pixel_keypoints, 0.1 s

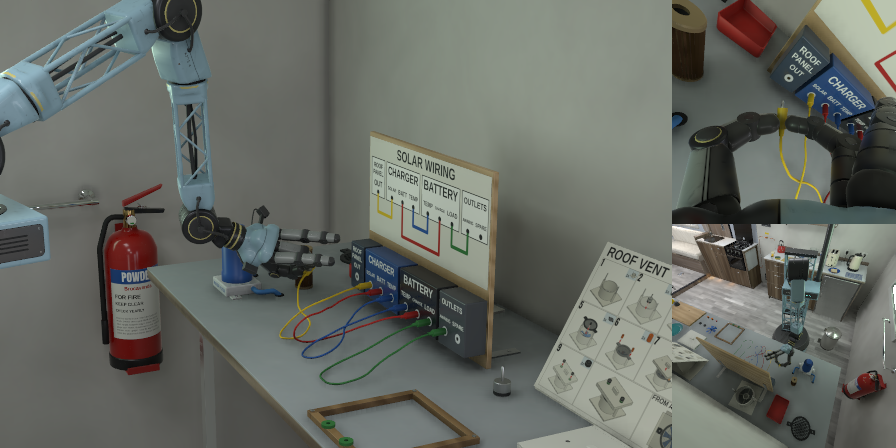R -63 102 2340, 84 39 38, 51 -35 -78, 6, tips 0 -18 158, 30 119 162, 0 11 160, -30 124 158. Camera 780, 0 -97 -25

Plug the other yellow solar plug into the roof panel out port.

R433528512478569503480565505t500510494m500485491
